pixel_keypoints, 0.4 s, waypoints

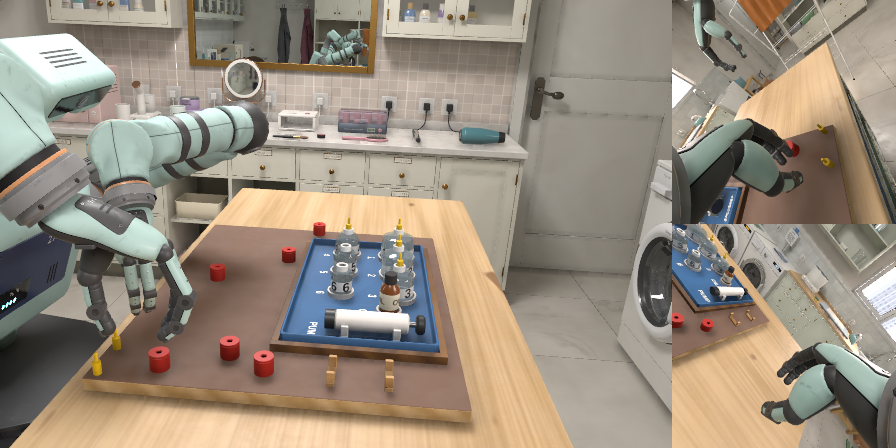R -164 82 465, -4 94 33, 100 1 9, 35, tips 13 16 104, 18 63 105, 3 63 105. L -255 97 719, -3 94 33, -50 -30 81, 20, tips 13 -23 104, 18 -56 105, 3 -55 105. Base. Camera 425, 4 -94 -33

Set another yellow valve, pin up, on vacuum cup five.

R290436500271645501333645500t500500500i500499500m500500500 L272505495278627496283647495t500500501i500500500m500500500 B500500500
